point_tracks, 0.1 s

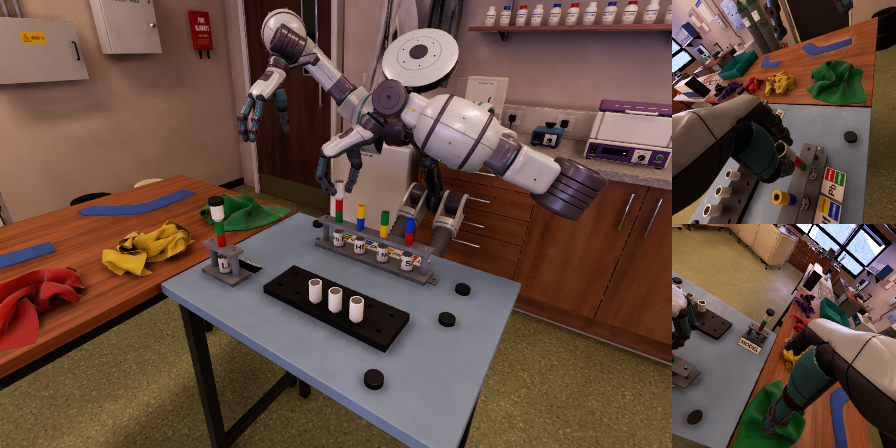R -190 -264 1027, -1 90 44, -59 35 -73, 119, tips 21 -14 152, 30 130 154, 6 130 155. L 7 -99 952, -1 87 49, 99 -6 14, 21, tips 21 -33 153, 34 -75 155, 9 -75 154. Camera 1374, 1 -90 -45
0: (265.0, 85.3, 0.974)
1: (285.0, 126.3, 1.078)
2: (249.6, 134.4, 0.976)
3: (0.021, -0.014, 0.152)
4: (0.030, 0.130, 0.154)
5: (0.006, 0.130, 0.155)
10: (338.7, 140.7, 0.894)
11: (345.5, 185.1, 0.955)
12: (330.1, 185.8, 0.949)
13: (0.021, -0.033, 0.153)
14: (0.034, -0.075, 0.155)
15: (0.009, -0.075, 0.154)

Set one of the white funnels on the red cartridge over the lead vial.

0: (265.0, 85.3, 0.974)
1: (285.0, 126.3, 1.077)
2: (249.6, 134.5, 0.976)
10: (338.7, 140.8, 0.894)
11: (346.3, 185.1, 0.956)
12: (329.2, 186.0, 0.949)
13: (0.021, -0.030, 0.153)
14: (0.034, -0.078, 0.155)
15: (0.009, -0.078, 0.154)
